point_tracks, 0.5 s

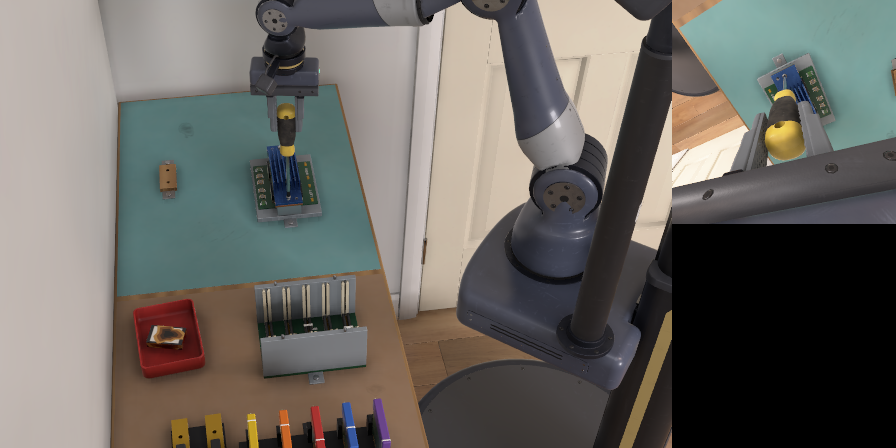R -85 -172 1672, -1 72 69, -100 -2 0, 31. Base. Camera 1245, 0 -72 -69
0: (283.5, 63.2, 1.589)
1: (300.4, 122.3, 1.672)
2: (270.4, 121.9, 1.672)
base: (0.000, 0.000, 0.000)

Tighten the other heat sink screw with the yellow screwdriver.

0: (281.6, 64.3, 1.591)
1: (285.7, 126.5, 1.667)
2: (280.7, 120.1, 1.680)
